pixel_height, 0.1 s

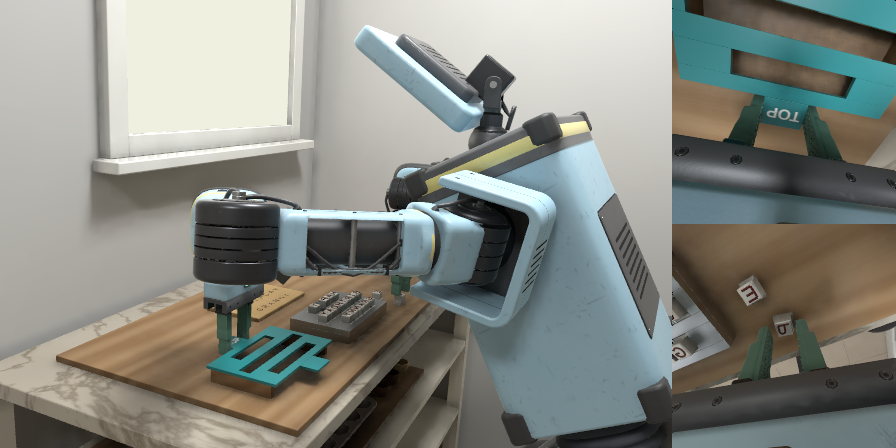R 165 420 1299, 0 100 0, 60 0 80, 27. L -151 432 990, 1 100 0, -43 1 -90, 43. Base. Camera 471, 1 21 98, 100 -5 0

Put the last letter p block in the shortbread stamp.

R400291040500501500500 L233341039500500500490
